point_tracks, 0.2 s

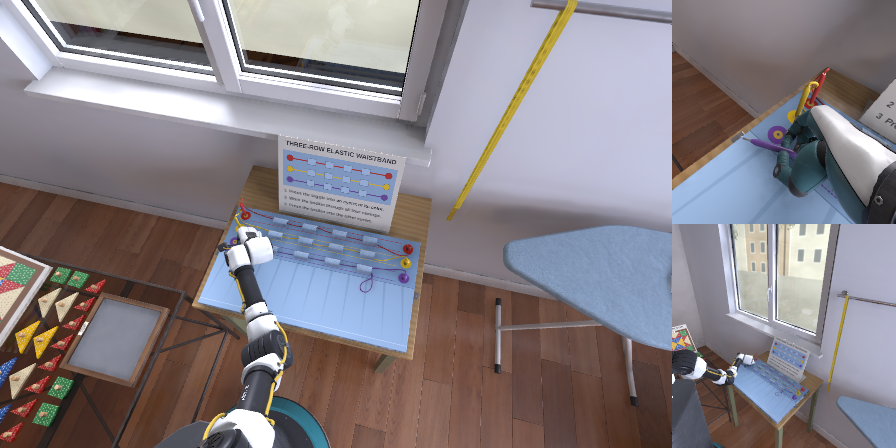R -338 82 1225, -43 49 76, -16 -87 47, 0, tips 18 35 106, 19 55 108, 6 43 69, -10 40 61, -21 40 56. Base. Camera 1118, -1 -48 -88
0: (246.3, 230.2, 1.134)
1: (238.2, 249.2, 1.220)
2: (238.0, 244.0, 1.230)
3: (0.018, 0.035, 0.106)
4: (0.019, 0.055, 0.108)
5: (0.006, 0.043, 0.069)
6: (-0.010, 0.040, 0.061)
7: (-0.021, 0.040, 0.056)
base: (0.000, 0.000, 0.000)

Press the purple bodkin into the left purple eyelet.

0: (240.1, 228.7, 1.117)
1: (236.9, 248.2, 1.209)
2: (236.4, 243.0, 1.218)
3: (0.019, 0.041, 0.104)
4: (0.020, 0.049, 0.105)
5: (0.007, 0.043, 0.066)
6: (-0.010, 0.040, 0.058)
7: (-0.021, 0.040, 0.054)
